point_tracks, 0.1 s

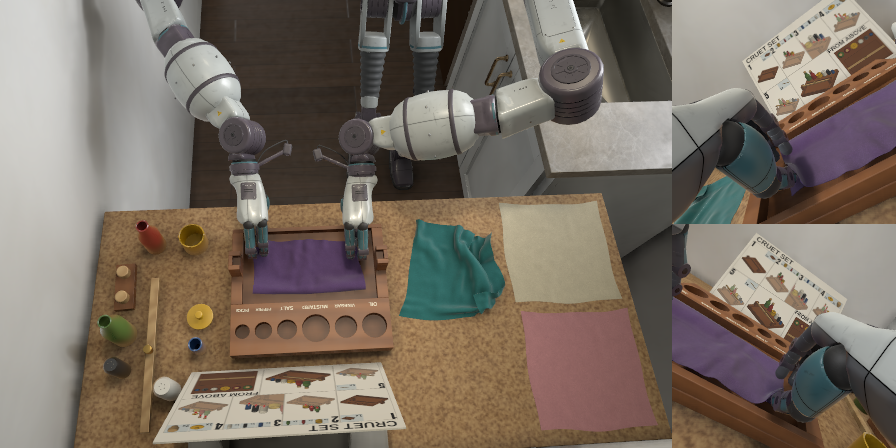R -177 48 1239, 1 78 63, 7 63 -78, 19, tips 21 38 153, 30 77 155, 6 77 154. L 41 53 1243, 0 78 62, -6 -62 78, 19, tips 21 -38 153, 30 -77 155, 6 -77 154. Base. Camera 1214, 3 -41 -91
0: (253.7, 202.4, 1.164)
1: (259.8, 238.1, 1.254)
2: (259.1, 248.9, 1.224)
3: (0.021, 0.038, 0.153)
4: (0.030, 0.077, 0.155)
5: (0.006, 0.077, 0.154)
10: (353.7, 204.5, 1.168)
11: (351.9, 240.3, 1.258)
12: (353.3, 251.1, 1.228)
13: (0.021, -0.038, 0.153)
14: (0.030, -0.077, 0.155)
15: (0.006, -0.077, 0.154)
base: (0.000, 0.000, 0.000)

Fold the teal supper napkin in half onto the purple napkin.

0: (253.0, 196.6, 1.154)
1: (259.4, 231.6, 1.248)
2: (258.7, 242.8, 1.219)
10: (354.1, 198.0, 1.162)
11: (351.8, 232.7, 1.256)
12: (353.3, 243.9, 1.227)
15: (0.006, -0.078, 0.154)
